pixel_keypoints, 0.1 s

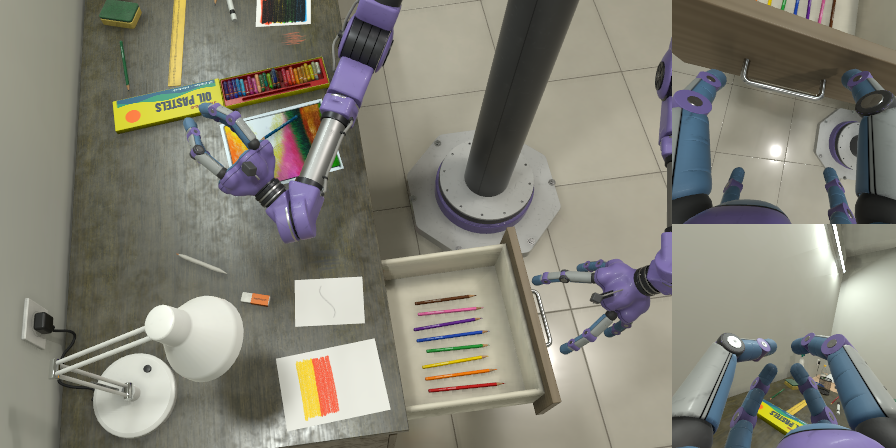R -264 -202 1256, -69 -72 -6, 45 -49 75, 35, tips 0 -28 179, 28 0 179, 0 27 179, -28 0 179. L 537 185 1446, -46 37 81, -81 -55 -21, 195, tips 0 110 179, 110 0 179, 0 -110 179, -110 0 179. Camera 1492, -6 -42 -90

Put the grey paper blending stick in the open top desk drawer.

R411430496357379508376363511t500499501i500500500m500500500r500500500 L780599500701583500771658500i500500500m500500500
